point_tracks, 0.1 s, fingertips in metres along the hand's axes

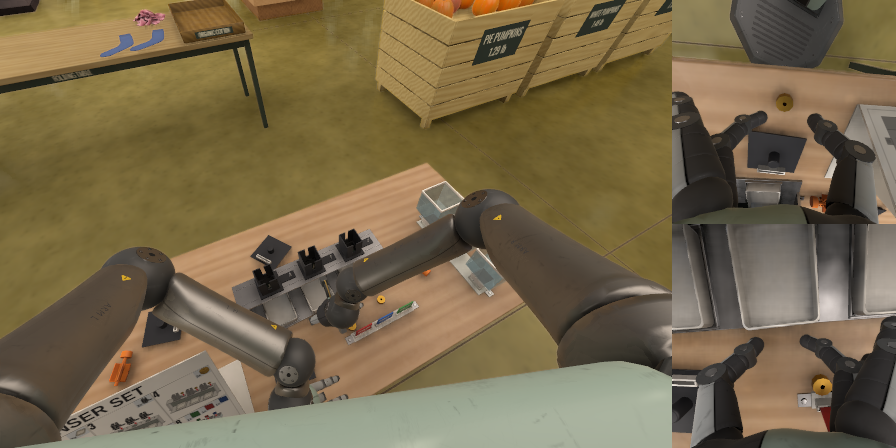R -22 266 840, -15 31 94, 90 -36 27, 42, tips 0 -33 145, 23 102 130, 0 26 147, -23 98 133. L -79 449 669, 0 59 81, -89 36 -27, 47, tips 0 37 145, 23 -100 132, 0 -27 146, -23 -100 132. Base. Camera 864, 0 -60 -80
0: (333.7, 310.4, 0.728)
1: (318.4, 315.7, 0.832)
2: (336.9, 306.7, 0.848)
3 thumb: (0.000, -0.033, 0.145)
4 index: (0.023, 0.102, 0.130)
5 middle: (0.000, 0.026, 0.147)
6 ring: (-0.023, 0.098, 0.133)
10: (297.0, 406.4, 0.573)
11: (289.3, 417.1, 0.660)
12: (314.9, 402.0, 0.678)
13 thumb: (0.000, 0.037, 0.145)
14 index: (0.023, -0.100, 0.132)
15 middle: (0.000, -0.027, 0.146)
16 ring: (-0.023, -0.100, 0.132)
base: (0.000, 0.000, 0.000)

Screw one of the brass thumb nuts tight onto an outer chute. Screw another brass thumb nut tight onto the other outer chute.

0: (333.3, 309.1, 0.729)
1: (318.2, 314.4, 0.833)
2: (336.4, 305.6, 0.850)
3 thumb: (0.000, -0.030, 0.145)
4 index: (0.023, 0.103, 0.128)
5 middle: (0.000, 0.027, 0.147)
6 ring: (-0.023, 0.102, 0.129)
10: (296.8, 406.5, 0.572)
11: (288.8, 417.4, 0.660)
12: (315.1, 401.9, 0.678)
13 thumb: (0.000, 0.035, 0.145)
14 index: (0.023, -0.103, 0.129)
15 middle: (0.000, -0.031, 0.146)
16 ring: (-0.023, -0.103, 0.129)
